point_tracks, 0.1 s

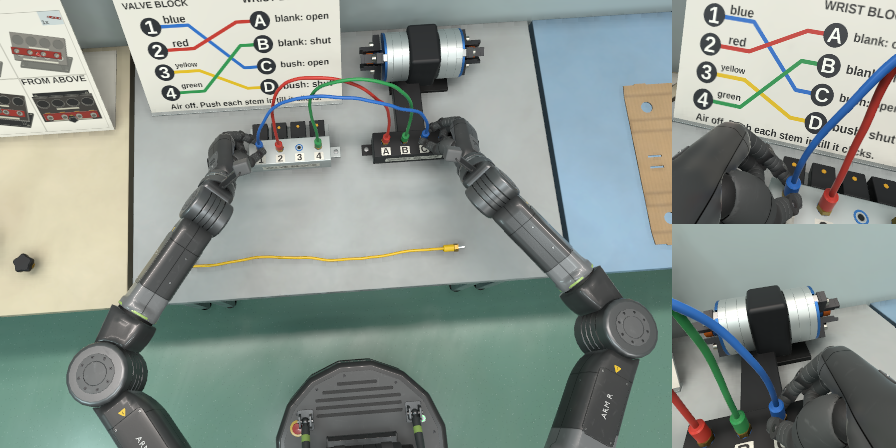R 186 -179 1096, -61 -12 79, 40 -90 17, 1, tips 16 37 124, 16 60 125, 7 45 63, -10 43 56, -22 42 51. L -160 -155 1089, 56 -20 80, 54 83 -17, 1, tips 17 -36 124, 17 -60 125, 7 -45 63, -10 -43 56, -22 -42 51. Base. Camera 1949, 0 -22 -98
0: (473.1, 135.1, 1.002)
1: (423.8, 140.2, 1.094)
2: (427.5, 131.5, 1.098)
3: (0.016, 0.037, 0.124)
4: (0.016, 0.060, 0.125)
5: (0.007, 0.045, 0.063)
6: (-0.010, 0.043, 0.056)
7: (-0.022, 0.042, 0.051)
10: (212.1, 152.7, 0.993)
11: (258.8, 151.0, 1.087)
12: (253.5, 142.7, 1.090)
13: (0.017, -0.036, 0.124)
14: (0.017, -0.060, 0.125)
15: (0.007, -0.045, 0.063)
16: (-0.010, -0.043, 0.056)
17: (-0.022, -0.042, 0.051)
base: (0.000, 0.000, 0.000)

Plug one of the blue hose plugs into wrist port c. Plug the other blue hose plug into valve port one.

0: (471.0, 139.4, 1.016)
1: (422.7, 143.6, 1.108)
2: (426.2, 135.1, 1.112)
3: (0.018, 0.066, 0.110)
4: (0.022, 0.031, 0.111)
7: (-0.021, 0.041, 0.052)
10: (214.6, 156.6, 1.006)
11: (260.1, 154.2, 1.101)
12: (255.1, 146.4, 1.104)
13: (0.019, -0.065, 0.111)
14: (0.021, -0.032, 0.112)
